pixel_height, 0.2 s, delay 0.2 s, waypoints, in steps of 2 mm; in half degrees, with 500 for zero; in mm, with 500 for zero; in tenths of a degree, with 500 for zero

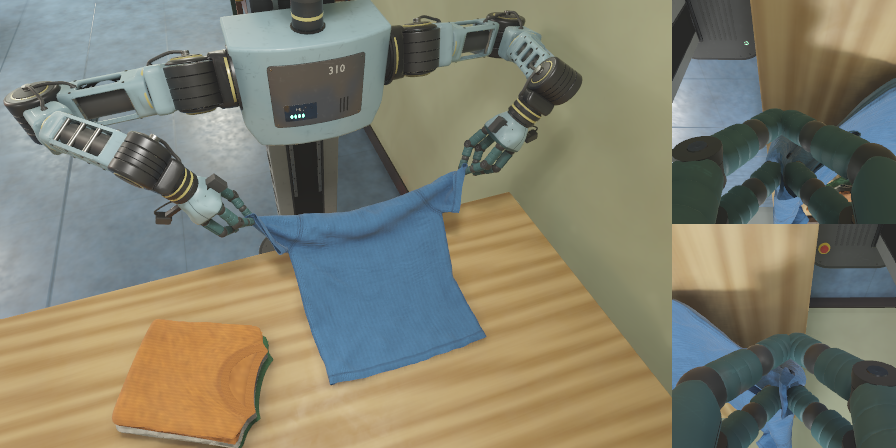R -182 585 443, 48 86 14, -30 1 95, 0, tips 19 -1 131, 19 8 133, -19 8 133, -19 -8 133. L 309 584 598, -48 86 -16, 31 0 -95, 0, tips 19 4 131, 19 -5 133, -19 -7 133, -19 7 133. Base. Camera 1567, 1 80 60, 100 -1 0

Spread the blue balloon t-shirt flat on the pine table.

R239221491500500500500t500527480i500458466m500457465r500543465 L471166491500500500500t500474482i500543464m500544463r500456463 B433500500
